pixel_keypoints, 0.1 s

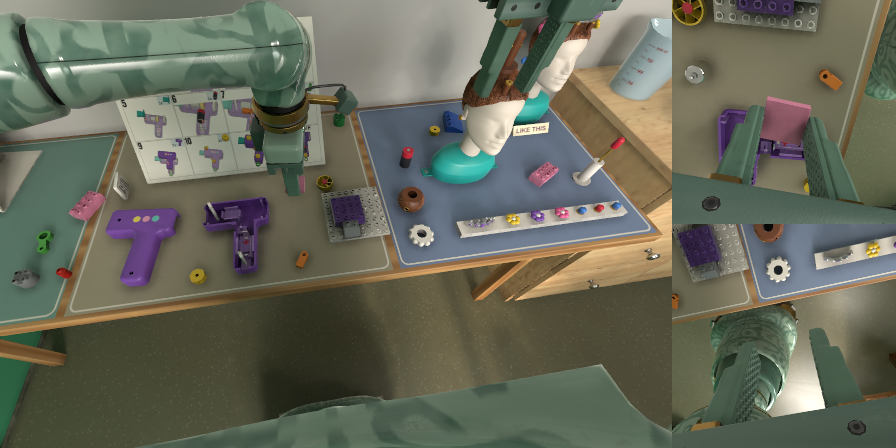R 188 -159 332, 0 54 84, 99 -15 9, 39. L -69 -73 495, -1 54 84, 3 84 -54, 31. Base. Head -9 57. Camera 545, 0 -54 -84

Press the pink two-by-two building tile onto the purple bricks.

R740104500643289500692281500 L479361588484455579482429564 B500500500
